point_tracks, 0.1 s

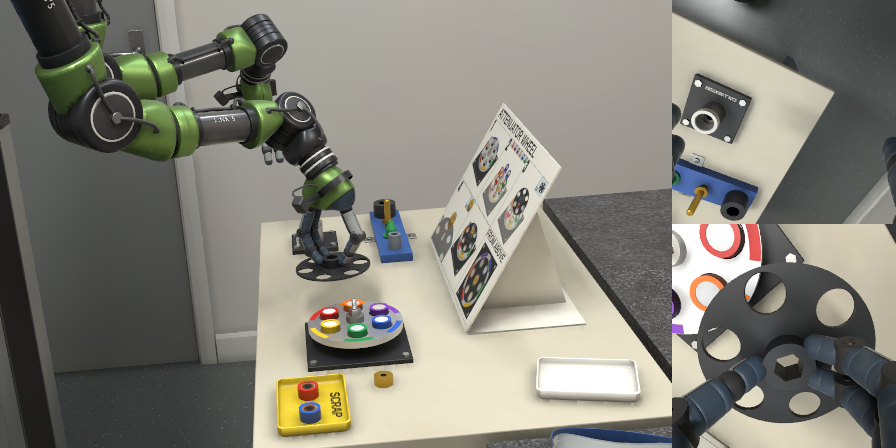R -4 53 1720, 7 94 35, -85 -13 51, 23, tips 0 -19 144, 12 21 146, -12 21 146. L -149 -152 2079, 7 94 34, -40 -28 87, 126, tips 0 75 145, 12 -74 147, -12 -74 147. Base. Camera 743, -7 -94 -34
0: (327.4, 186.2, 1.678)
1: (343.8, 257.2, 1.708)
2: (321.6, 253.5, 1.731)
3: (0.000, -0.019, 0.144)
4: (0.012, 0.021, 0.146)
5: (-0.012, 0.021, 0.146)
10: (254.1, 87.6, 2.038)
11: (247.8, 138.9, 2.142)
12: (272.7, 155.2, 2.015)
13: (0.000, 0.075, 0.145)
14: (0.012, -0.074, 0.147)
15: (-0.012, -0.074, 0.147)
base: (0.000, 0.000, 0.000)

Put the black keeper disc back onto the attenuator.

0: (341.5, 199.6, 1.606)
1: (351.8, 274.1, 1.636)
2: (341.7, 268.9, 1.659)
3: (0.000, -0.004, 0.139)
4: (0.012, 0.009, 0.142)
5: (-0.012, 0.007, 0.142)
10: (254.1, 87.6, 2.037)
11: (247.9, 138.9, 2.142)
12: (272.8, 155.2, 2.015)
